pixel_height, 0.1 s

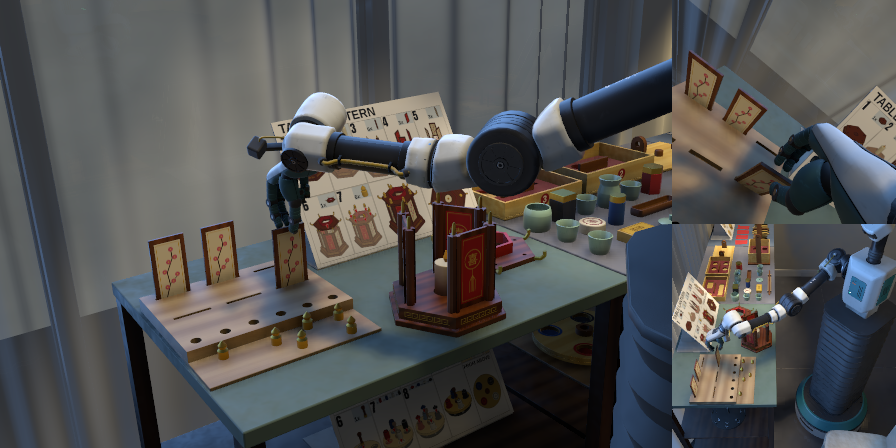R -107 469 1248, 0 100 0, -52 0 85, 20, tips 15 29 124, 24 64 125, 7 64 125, -10 41 66, -21 39 60. Base. Camera 611, -2 36 93, 100 5 0

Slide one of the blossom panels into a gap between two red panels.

R287231125500500500501t500499500i500500500m500500500l500500500 B500500500
